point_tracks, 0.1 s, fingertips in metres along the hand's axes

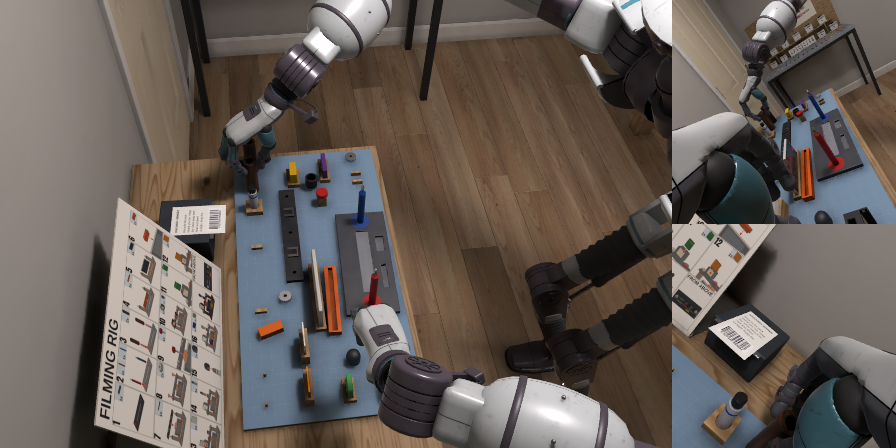R -192 -134 1445, -6 62 78, -95 19 -23, 21, tips 22 36 153, 34 77 154, 9 78 154. L 64 209 1074, -9 43 90, 33 86 -38, 27, tips 22 -34 153, 34 -81 155, 9 -82 155. Base. Camera 1167, 1 -61 -79
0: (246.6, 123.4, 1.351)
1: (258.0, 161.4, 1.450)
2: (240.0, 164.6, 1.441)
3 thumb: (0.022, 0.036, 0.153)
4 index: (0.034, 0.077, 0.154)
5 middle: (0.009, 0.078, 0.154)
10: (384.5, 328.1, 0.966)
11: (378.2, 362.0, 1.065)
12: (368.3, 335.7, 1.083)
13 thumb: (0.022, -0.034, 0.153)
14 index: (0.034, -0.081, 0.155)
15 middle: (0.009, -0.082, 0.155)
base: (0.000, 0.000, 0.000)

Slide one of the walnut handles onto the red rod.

0: (246.6, 123.3, 1.351)
1: (254.7, 162.0, 1.448)
2: (243.3, 164.0, 1.442)
3 thumb: (0.023, 0.046, 0.150)
4 index: (0.033, 0.072, 0.153)
5 middle: (0.009, 0.073, 0.153)
10: (384.5, 328.2, 0.967)
11: (378.2, 362.1, 1.065)
12: (368.3, 335.7, 1.083)
